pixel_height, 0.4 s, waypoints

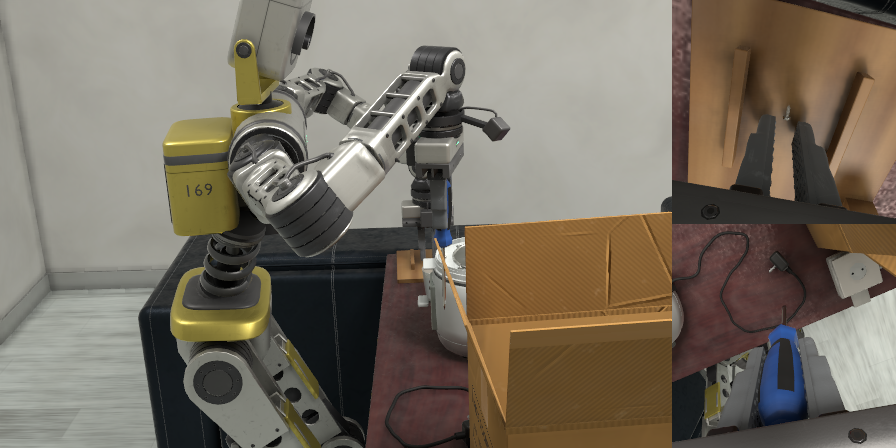R 120 453 1295, 0 100 0, -29 0 -96, 24. L 152 788 1999, -1 100 -2, 100 0 -6, 15. Base. Camera 817, -2 33 94, 100 7 0

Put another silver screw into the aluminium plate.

R441215364500500500476 L428257022502495499500 B500500500
